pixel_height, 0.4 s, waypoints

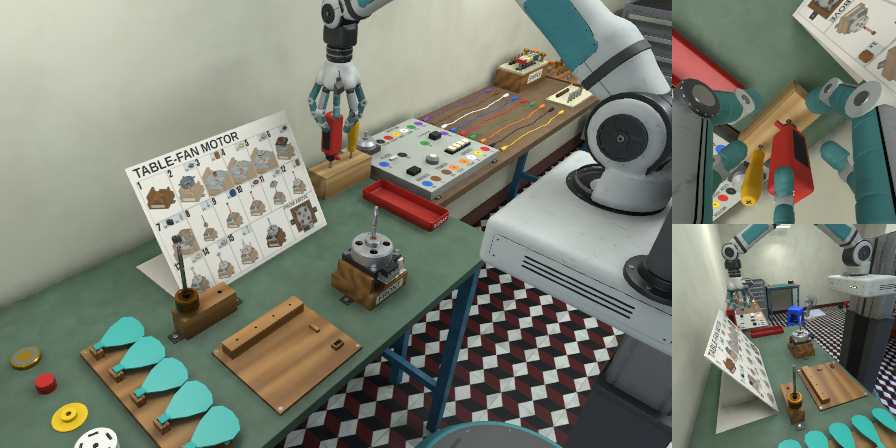R 24 515 1188, 0 100 0, -59 0 81, 66, tips 0 -41 147, 39 -13 147, 24 33 147, -24 33 147, -39 -13 147. Base. Camera 761, 2 57 82, 100 -4 0

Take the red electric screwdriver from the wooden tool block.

R333104251500500500501t500500500i500500500m500500500r500500500l500500500 B500500500
